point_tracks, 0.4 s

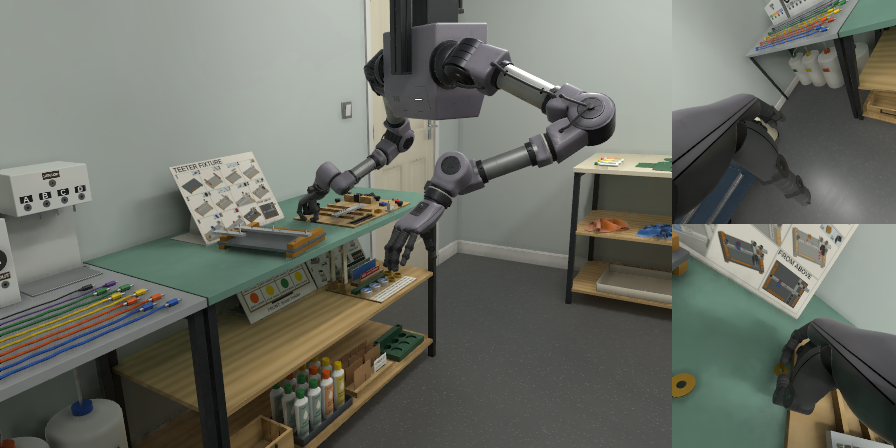R -103 -10 2111, 4 96 26, -68 -17 71, 6, tips 15 31 108, 22 60 109, 5 43 71, -11 40 63, -27 38 57. L 172 80 1252, 4 97 26, 91 -14 39, 96, tips 15 12 123, 26 -105 124, 5 -106 125, -16 -106 122, -40 -102 103. Base. Camera 541, -4 -97 -26
0: (306.6, 190.0, 2.080)
1: (310.4, 221.1, 2.102)
2: (306.0, 220.0, 2.120)
3: (0.015, 0.031, 0.108)
4: (0.022, 0.060, 0.109)
5: (0.005, 0.043, 0.071)
6: (-0.011, 0.040, 0.063)
7: (-0.027, 0.038, 0.057)
10: (409.9, 206.9, 1.221)
11: (431.6, 253.8, 1.275)
12: (388.1, 262.4, 1.229)
13: (0.015, 0.012, 0.123)
14: (0.026, -0.105, 0.124)
15: (0.005, -0.106, 0.125)
16: (-0.016, -0.106, 0.122)
17: (-0.040, -0.102, 0.103)
base: (0.000, 0.000, 0.000)

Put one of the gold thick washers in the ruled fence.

0: (304.1, 172.3, 2.017)
1: (308.0, 204.3, 2.043)
2: (303.6, 203.8, 2.053)
3: (0.016, 0.035, 0.106)
4: (0.022, 0.055, 0.108)
5: (0.005, 0.043, 0.067)
6: (-0.011, 0.041, 0.059)
7: (-0.027, 0.038, 0.054)
10: (409.8, 206.8, 1.222)
11: (431.4, 253.7, 1.275)
12: (388.0, 262.3, 1.230)
